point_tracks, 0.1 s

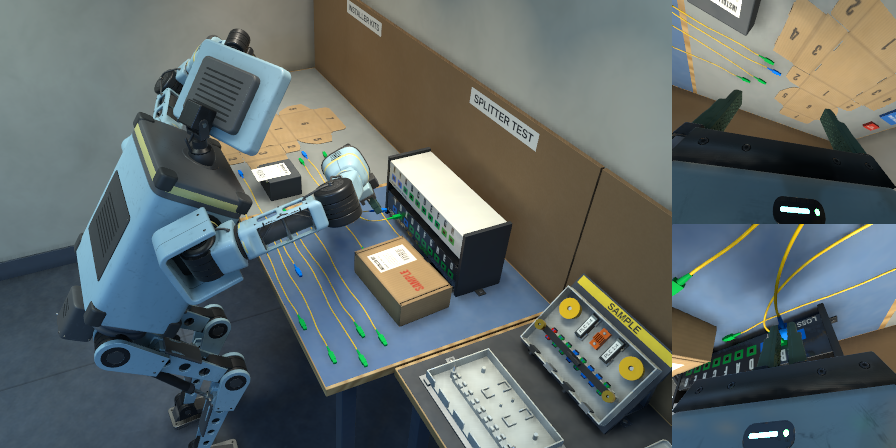R 125 -49 1834, 49 64 60, -16 -61 78, 11. L -241 -426 1999, 29 58 76, -65 -46 61, 110. Base. Camera 1149, 0 -80 -61
0: (357.8, 179.7, 1.762)
1: (377.2, 209.7, 1.822)
2: (375.1, 203.8, 1.846)
10: (247.5, 65.9, 1.909)
11: (251.2, 87.8, 2.039)
12: (273.7, 100.9, 1.960)
base: (0.000, 0.000, 0.000)

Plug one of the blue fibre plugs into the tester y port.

0: (361.3, 183.0, 1.763)
1: (379.9, 209.9, 1.835)
2: (377.5, 206.1, 1.849)
